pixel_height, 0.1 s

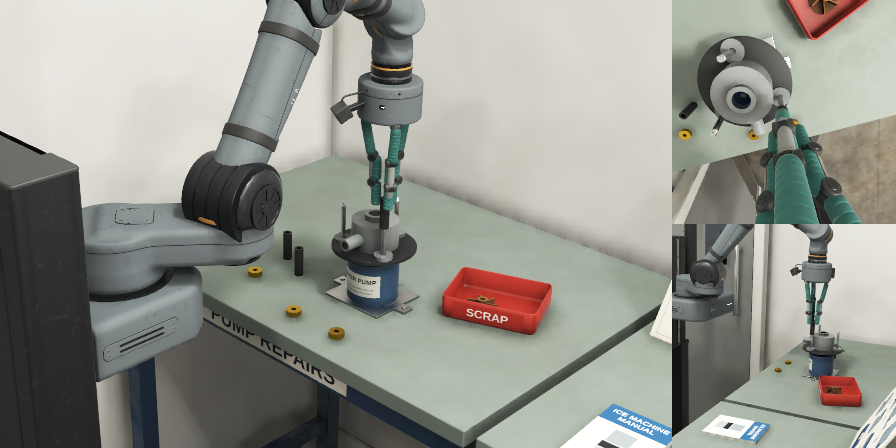R 93 706 1645, -1 100 0, 96 0 -28, 14. Base. Camera 912, 1 42 91, 100 -2 0

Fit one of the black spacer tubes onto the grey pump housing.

R384212181500500500497 B500500500
